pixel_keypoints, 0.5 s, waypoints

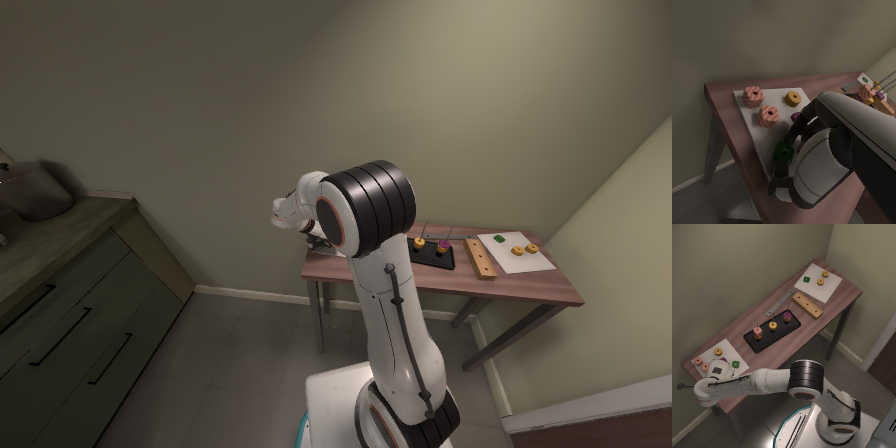R -45 83 900, -4 67 74, 88 -33 35, 14, tips 24 42 154, 24 93 155, 9 62 99, -14 57 89, -30 57 80. Base. Camera 682, 0 -73 -69

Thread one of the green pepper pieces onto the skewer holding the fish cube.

R504485459499520463504516461t500504499i501496499m501500492r499501492l500502494
